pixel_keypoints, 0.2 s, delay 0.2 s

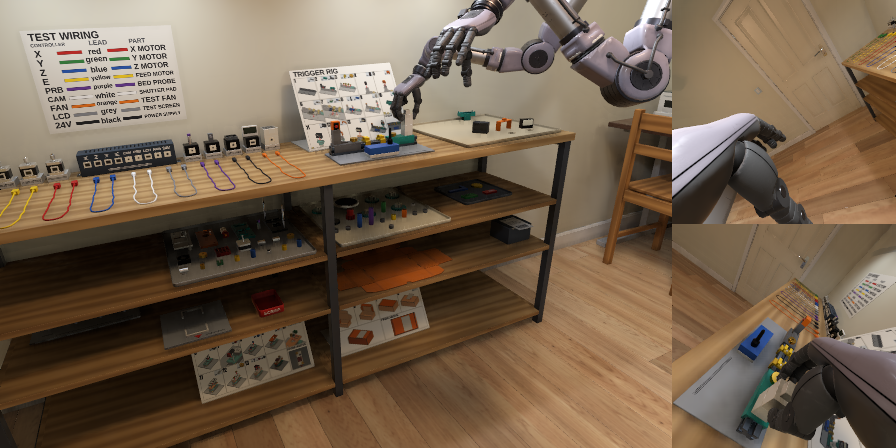R 244 -370 1540, 4 92 39, -94 17 -30, 33, tips 15 22 124, 23 71 125, 5 70 125, -12 43 56, -28 40 51. L 235 -301 915, -11 97 20, 77 -4 64, 96, tips 15 12 123, 26 -105 124, 5 -106 125, -16 -106 122, -40 -102 103. Base. Camera 1236, -5 -92 -39

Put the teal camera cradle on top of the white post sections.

R573263492583316495562320489t500484500i502518500m500518500r500497508l500498508
